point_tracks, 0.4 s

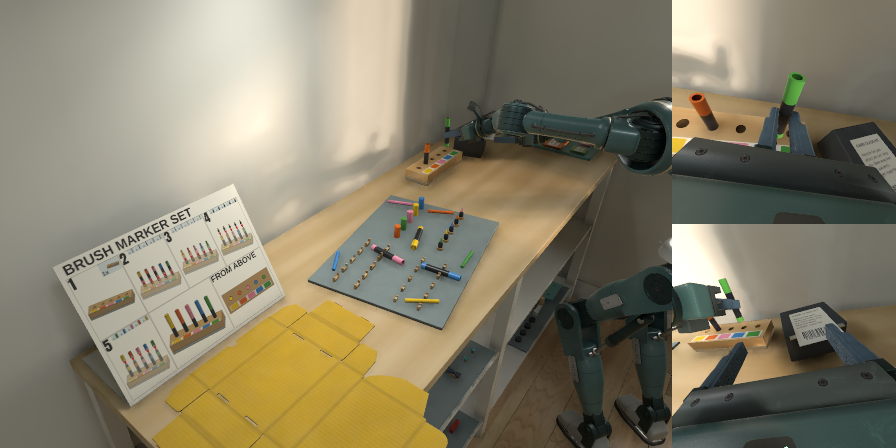R 613 -334 1828, -88 -8 47, 45 -48 76, 110. L 412 -328 1789, -64 2 77, 70 -39 60, 16. Base. Camera 795, 0 -85 -53
0: (534.4, 132.8, 1.771)
1: (496.3, 139.2, 1.779)
2: (503.3, 127.4, 1.877)
10: (476.7, 127.3, 1.697)
11: (450.9, 131.6, 1.800)
12: (445.4, 134.3, 1.779)
base: (0.000, 0.000, 0.000)

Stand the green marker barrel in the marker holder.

10: (474.0, 133.7, 1.734)
11: (449.2, 134.5, 1.834)
12: (445.7, 135.8, 1.824)
